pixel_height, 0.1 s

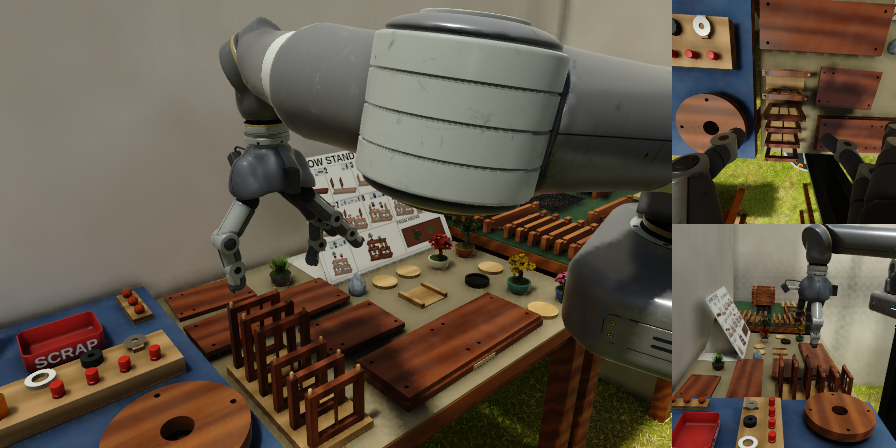R -93 300 644, 0 100 0, 79 0 61, 102, tips 0 -64 176, 30 125 157, 0 61 178, -30 125 157. Base. Camera 524, -1 35 94, 100 3 0

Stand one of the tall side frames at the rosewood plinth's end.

R276273207500500500501t500500501i500501500m500500500r500501500
